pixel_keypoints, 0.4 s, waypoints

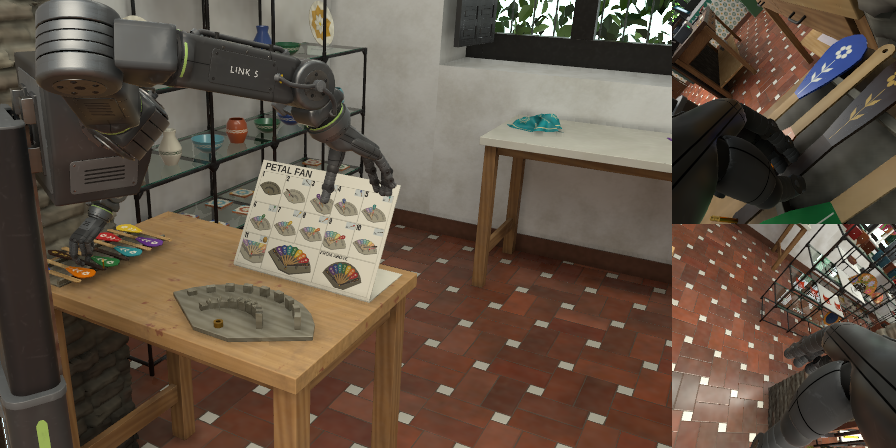R 26 -49 1077, -2 93 36, 85 -17 50, 81, tips 13 -10 103, 18 89 104, 3 90 105, -11 90 102, -24 88 86. L -671 97 1863, -4 95 32, 51 -26 82, 10, tips 13 -28 105, 20 -51 105, 5 -50 106, -8 -34 49, -18 -34 44. Base. Camera 1639, 2 -93 -36

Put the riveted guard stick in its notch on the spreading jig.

R518337500488459500542444500 L254471491261534489254537494t501490497i499504499m500506498r500499499l501500500 B500500500
